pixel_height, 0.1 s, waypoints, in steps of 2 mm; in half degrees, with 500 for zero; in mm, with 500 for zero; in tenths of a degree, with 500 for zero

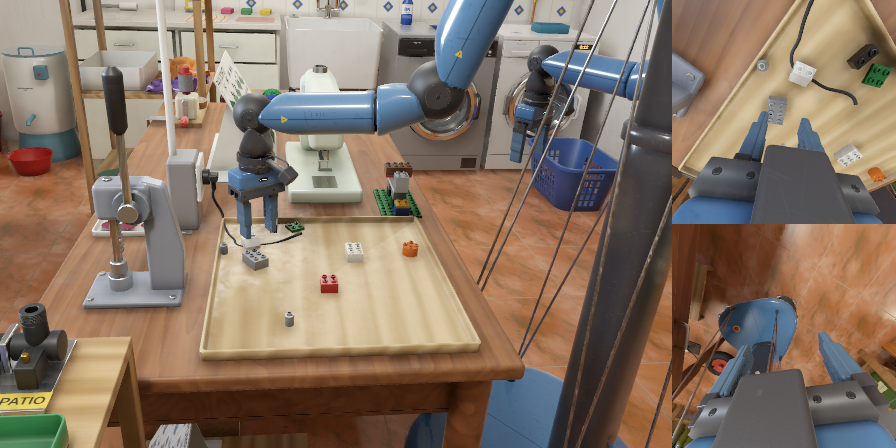R 493 472 1431, 0 100 0, 73 0 68, 94. L -132 515 1050, 1 100 0, 80 -1 60, 44. Base. Camera 1353, 2 43 90, 100 -4 0

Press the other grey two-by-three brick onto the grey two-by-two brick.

R527152441 L253231416500499501500 B500500500
